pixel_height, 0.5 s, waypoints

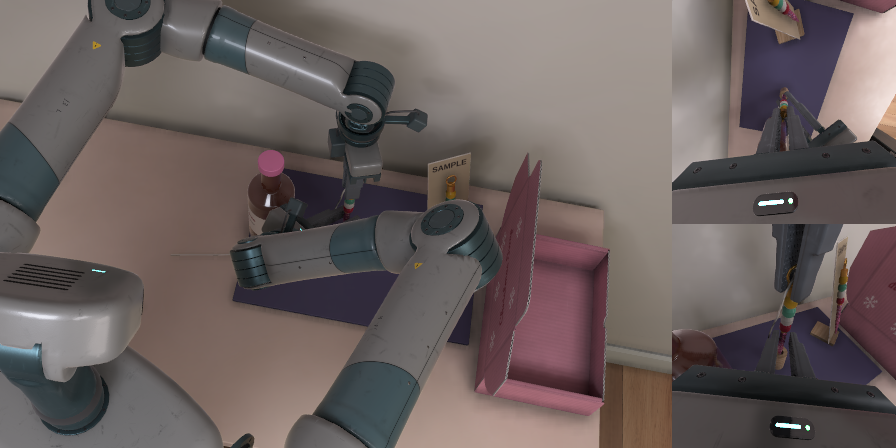R 103 1285 712, 58 53 62, 73 0 -69, 19. L 103 1183 715, 0 100 0, 18 0 -98, 12. Base. Camera 1411, 6 88 48, 100 -7 0

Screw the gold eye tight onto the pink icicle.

R345217125 L350187226499361499496 B500500500
